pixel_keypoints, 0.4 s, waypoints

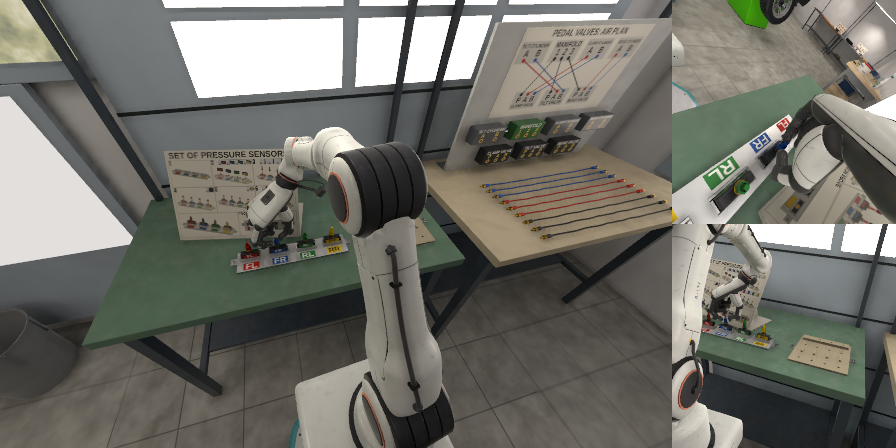R -192 58 764, -1 70 71, -79 43 -44, 6, tips 25 46 154, 25 87 157, 9 61 105, -14 57 94, -30 56 84. Base. Camera 1492, 0 -72 -70

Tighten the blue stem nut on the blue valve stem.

R433485503442524498438528503t501499500i500500500m500500500r500500500l501500500 B500500500
